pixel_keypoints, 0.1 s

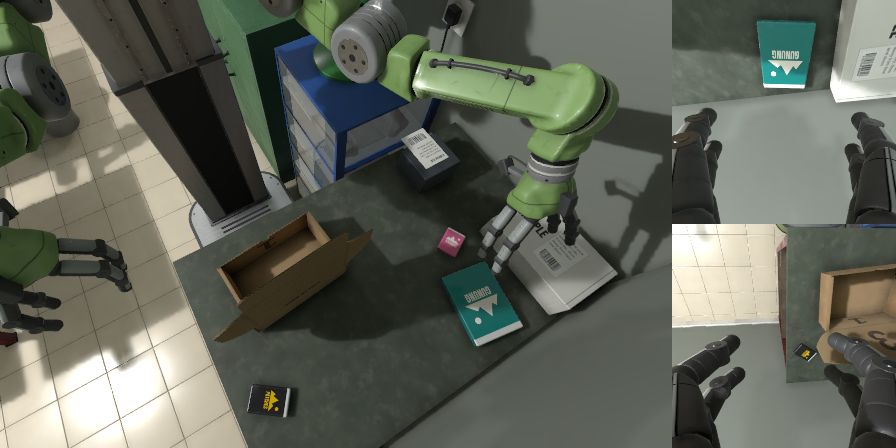R -357 100 473, 15 51 85, 85 -51 16, 85, tips 19 -50 147, 18 51 147, -18 50 147, -18 -50 146. L 331 39 576, 15 76 63, 93 -32 16, 126, tips 18 74 147, 18 -74 147, -18 -74 147, -18 74 147. Base. Camera 799, 2 -42 -91

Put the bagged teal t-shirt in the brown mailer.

R178555529220636523292576523t500501500i500500500m500500500r500500500 L700453523t500501500i500500500m500500500r500500500 B500500500
